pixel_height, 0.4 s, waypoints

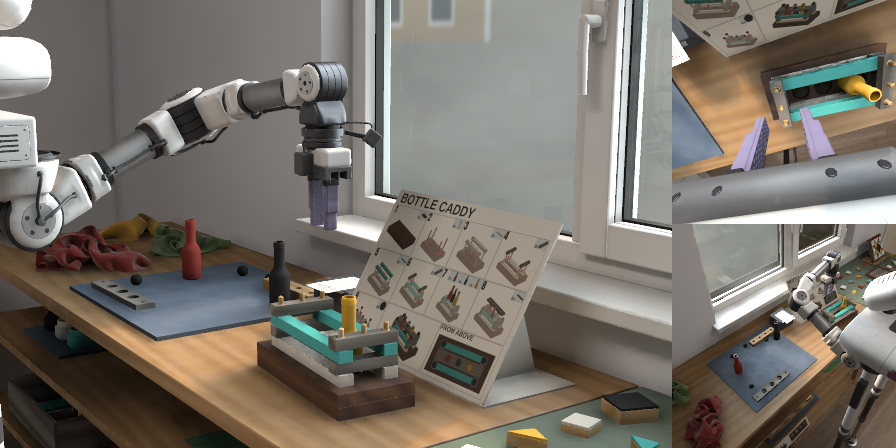R -21 290 1611, 0 100 0, 46 0 -89, 38. Base. Camera 538, 0 18 98, 100 0 0

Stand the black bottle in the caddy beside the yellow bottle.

R302207245500500501500 B500500500
